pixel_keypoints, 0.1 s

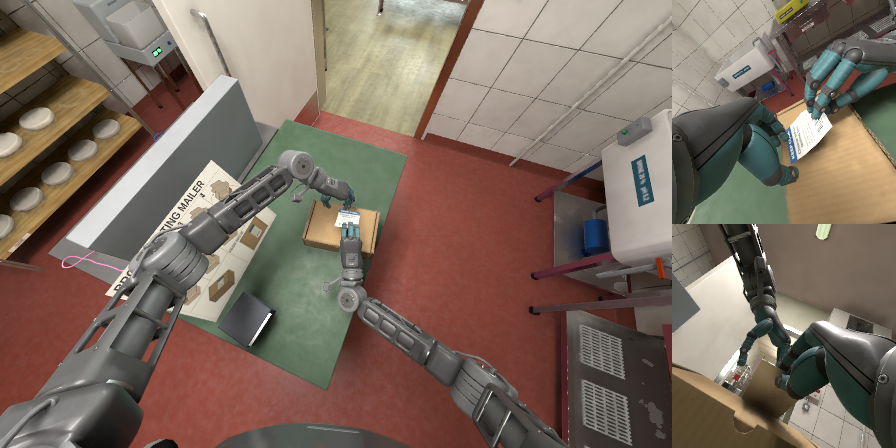R 34 9 730, 1 -72 69, -2 -69 -72, 0, tips 16 41 122, 21 51 125, 3 49 125, -11 46 120. L 4 -61 757, 3 40 92, -100 -3 4, 40, tips 15 -19 124, 21 -74 125, 4 -74 125, -13 -75 122. Base. Head 5 66. Camera 1663, 0 -41 -91

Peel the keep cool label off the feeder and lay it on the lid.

R509553517508511515508506515t500520491i498481490m502490494r500501499 L504446505497475504512476504t500500500i500500500m499501500r499500500 B500500500
